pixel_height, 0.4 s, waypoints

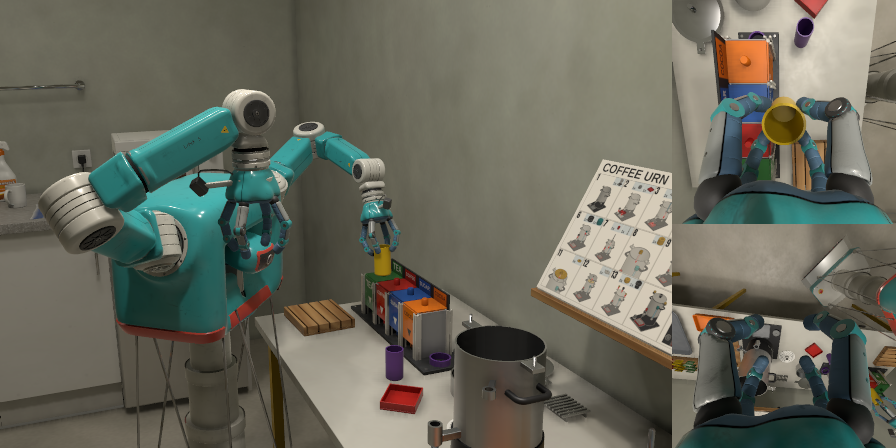R -137 305 1098, 0 100 0, 30 0 95, 60, tips 0 -37 123, 36 0 123, 0 36 123, -36 0 123. L 109 516 1783, 14 92 -37, -45 -28 -85, 41, tips 0 27 123, 27 0 122, 0 -27 123, -27 0 123. Base. Camera 784, -1 24 97, 100 2 0

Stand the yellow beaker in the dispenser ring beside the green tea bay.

R255244478500500500499t500500500i500500500m500500500r500500500 L375215328497501500485t500490497i488500496m500515495r514500495
